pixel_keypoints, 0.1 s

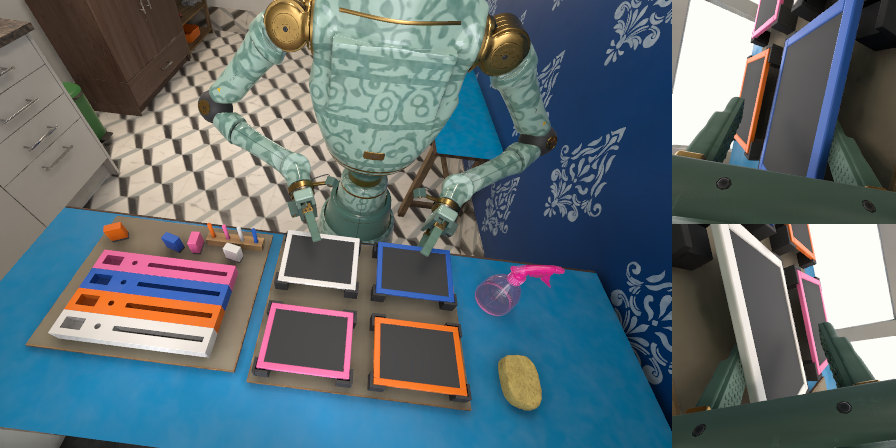R -50 39 780, 30 92 -25, 2 -27 -96, 61. L 216 74 777, -53 82 -24, -3 26 96, 70. Base. Camera 724, 7 -61 -79

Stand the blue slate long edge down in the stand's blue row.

R467457496480524475479517518 L605484497581544476587538519 B500500500
